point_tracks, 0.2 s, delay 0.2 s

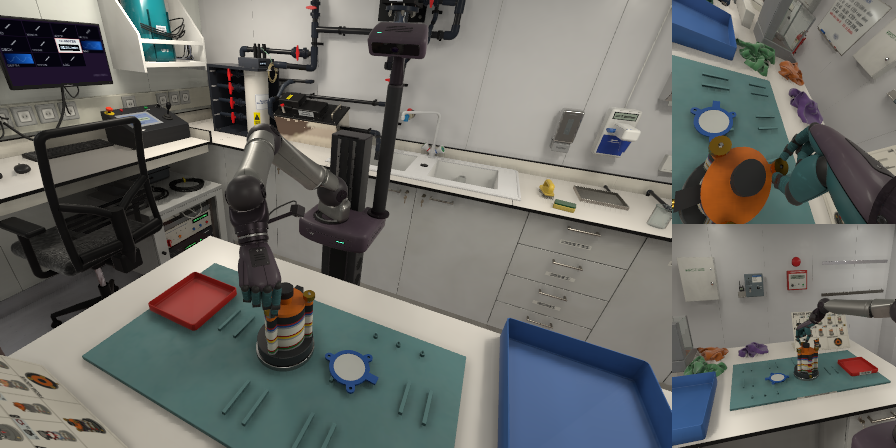R -136 171 672, -6 88 48, 40 46 -79, 8, tips 16 32 123, 16 64 124, 6 45 63, -9 41 57, -21 41 51. Base. Camera 661, 6 -88 -47
0: (266.8, 258.0, 0.614)
1: (267.3, 301.5, 0.683)
2: (270.5, 310.5, 0.660)
3: (0.016, 0.032, 0.123)
4: (0.016, 0.064, 0.124)
5: (0.006, 0.045, 0.063)
6: (-0.009, 0.041, 0.057)
7: (-0.021, 0.041, 0.051)
base: (0.000, 0.000, 0.000)

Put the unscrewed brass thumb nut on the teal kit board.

0: (265.9, 258.2, 0.614)
1: (264.2, 304.8, 0.674)
2: (272.4, 307.9, 0.668)
3: (0.022, 0.072, 0.101)
4: (0.024, 0.023, 0.101)
6: (-0.010, 0.044, 0.055)
